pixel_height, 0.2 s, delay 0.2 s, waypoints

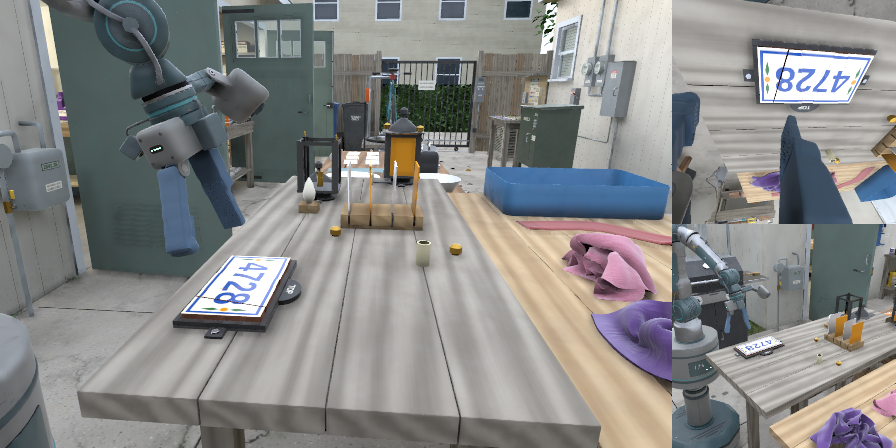R -142 168 570, 34 93 11, 27 -21 94, 90. Base. Camera 310, 0 29 96, 100 0 0

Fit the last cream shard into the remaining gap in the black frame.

done
